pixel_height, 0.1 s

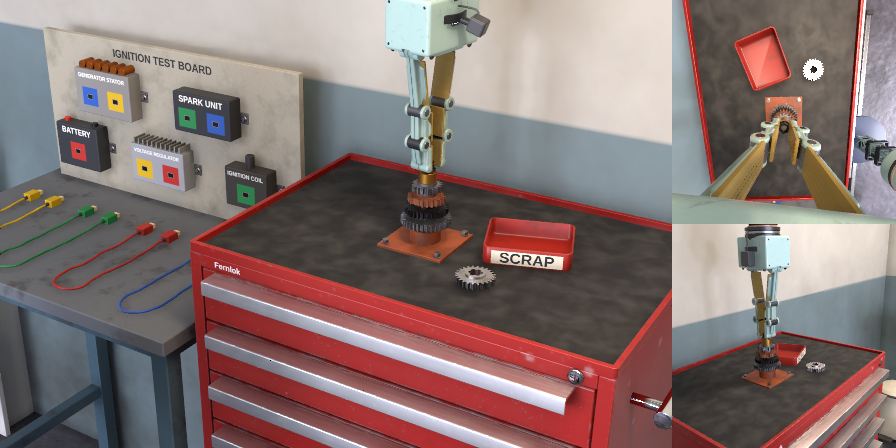R 134 545 1455, 0 100 0, -68 0 -74, 18. Camera 693, 0 41 91, 100 1 0

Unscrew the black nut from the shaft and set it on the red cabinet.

R427152148500457500482
